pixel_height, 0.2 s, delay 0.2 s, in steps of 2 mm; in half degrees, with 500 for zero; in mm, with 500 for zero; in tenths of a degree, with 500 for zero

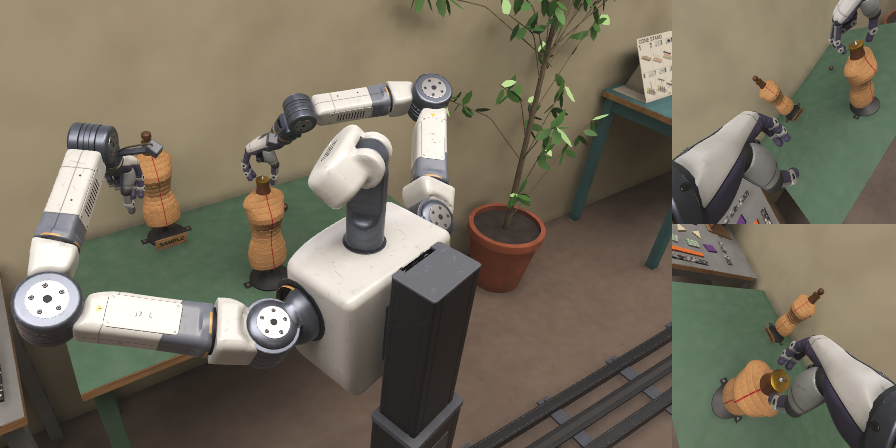R -182 764 1248, -1 100 1, -91 -2 41, 45, tips 14 16 124, 24 77 126, 6 77 126, -10 41 61, -22 40 57. L -430 686 1020, 0 100 0, 10 0 -100, 41, tips 15 -19 124, 24 -75 126, 7 -75 125, -10 -41 66, -21 -39 60. Base. Camera 1889, 1 59 81, 100 -1 0

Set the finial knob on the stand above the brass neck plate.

R261170571500500500499t500500500i500500500m500501500r500500504l500500502 L133199601t500500500i500500500r500500500l500500500
